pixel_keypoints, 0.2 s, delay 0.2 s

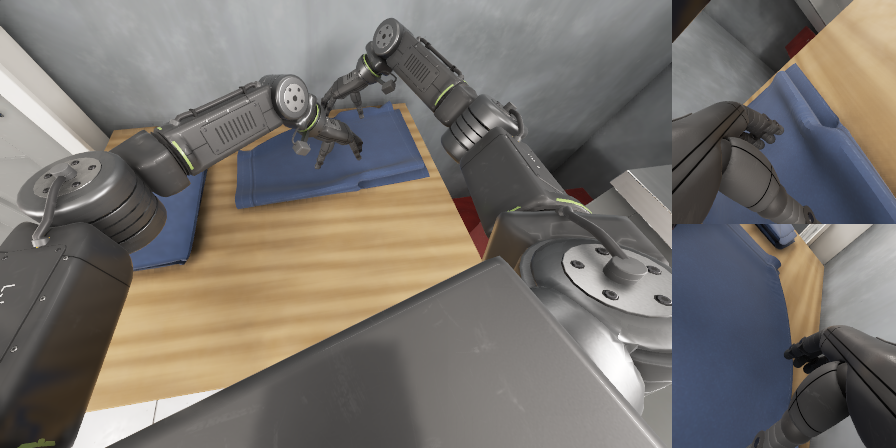R 20 -297 676, -3 43 90, -100 -1 -3, 81, tips 13 -11 103, 18 89 104, 3 89 105, -10 90 102, -24 88 86. L 6 -150 583, 0 46 89, -95 28 -14, 81, tips 13 11 103, 18 -89 104, 3 -89 105, -10 -90 102, -24 -88 86. Base. Camera 483, 0 -52 -86

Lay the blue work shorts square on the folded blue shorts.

R502276506518338509482342500t500500500i500500500m500500500r500500500l500500500 L515346512491412517532404504t500500500i500500500m500501500r500500499l500500500
